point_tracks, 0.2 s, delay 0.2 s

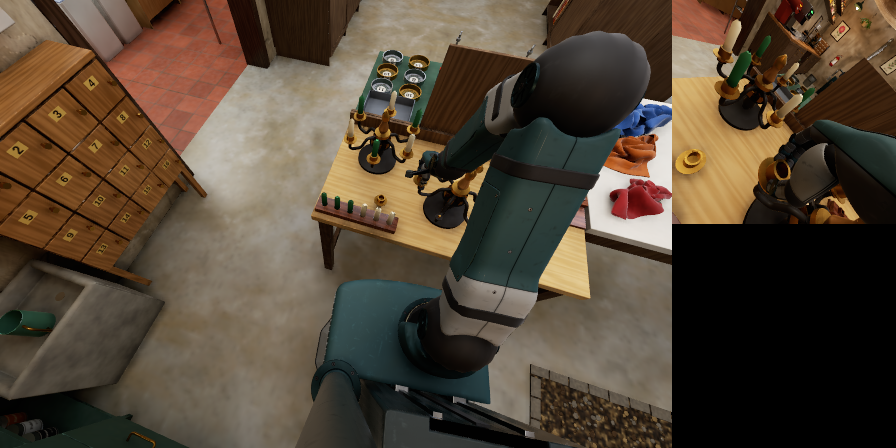R 282 -151 850, 4 44 90, 16 -89 43, 21, tips 15 29 124, 24 66 125, 7 65 125. Base. Camera 886, 0 -43 -90
0: (432.6, 151.1, 0.743)
1: (421.4, 181.6, 0.842)
2: (421.7, 171.4, 0.859)
3: (0.015, 0.029, 0.124)
4: (0.024, 0.066, 0.125)
5: (0.007, 0.065, 0.125)
base: (0.000, 0.000, 0.000)

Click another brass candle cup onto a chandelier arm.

0: (436.3, 150.0, 0.741)
1: (424.9, 178.9, 0.843)
2: (425.2, 172.4, 0.854)
3: (0.017, 0.047, 0.118)
4: (0.022, 0.056, 0.122)
5: (0.006, 0.056, 0.122)
